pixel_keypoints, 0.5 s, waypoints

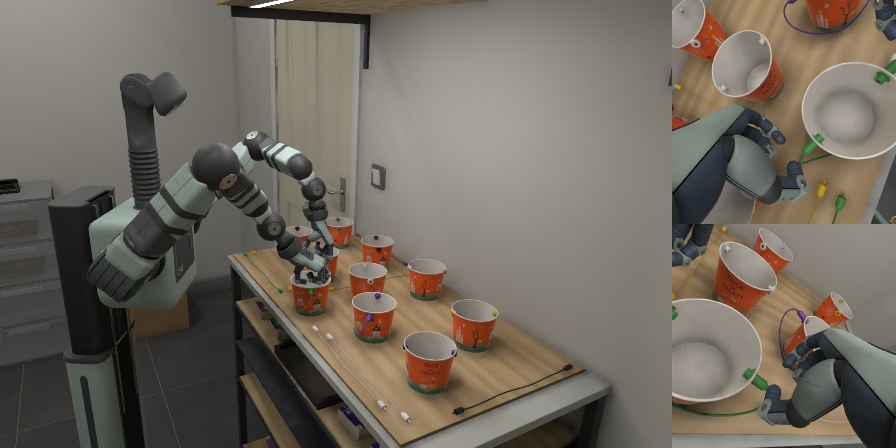R -62 158 1280, -2 89 45, 100 2 1, 15, tips 14 20 91, 14 58 91, 6 36 61, -8 33 55. L -67 101 1422, -51 86 11, -86 -48 -18, 14, tips 14 -20 91, 14 -58 92, 6 -36 62, -9 -34 54. Base. Camera 677, 2 -95 -32

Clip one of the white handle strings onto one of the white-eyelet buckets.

R475521485470582485481583485t500501500m500500502r500500500 L495482502470532502478538501t500499500i500499500m500500500r500500501 B500500500
